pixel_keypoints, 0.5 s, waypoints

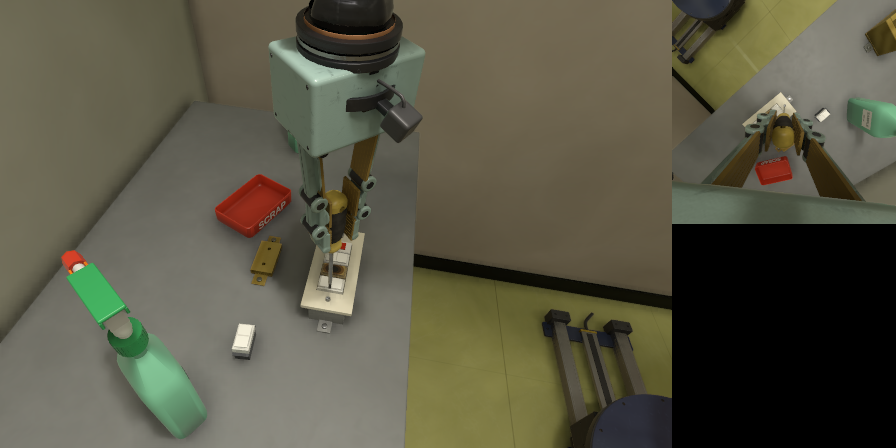R -1 4 523, -5 66 75, -84 38 -39, 31. Base. Camera 631, 5 -67 -74

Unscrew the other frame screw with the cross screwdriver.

R499395500503506478488502520
